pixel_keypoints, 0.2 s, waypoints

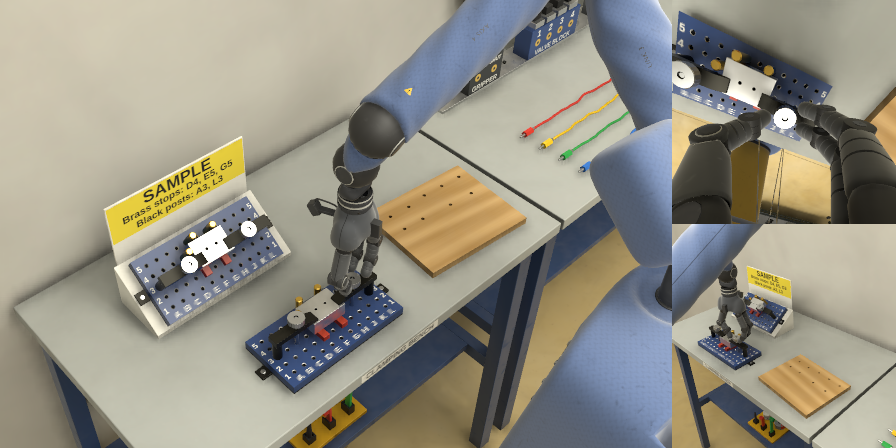R 29 93 1618, -1 72 69, 45 -62 65, 34, tips 0 -29 177, 15 28 178, -15 27 178. Base. Camera 2155, 1 -72 -70

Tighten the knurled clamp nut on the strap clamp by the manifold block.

R517504500515594497515558502t500500500i500500500m500499500 B500500500
